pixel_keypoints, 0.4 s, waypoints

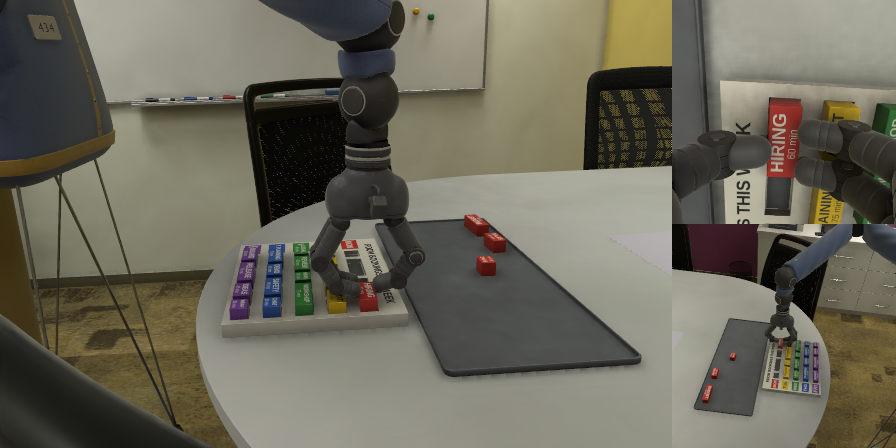R 42 93 790, 0 96 30, -100 3 -7, 17, tips 0 -21 158, 15 19 160, -15 19 159. Base. Camera 359, -3 -96 -29

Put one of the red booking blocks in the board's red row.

R529477500537598500521599501t500502499i500498499m500499499 B500500500
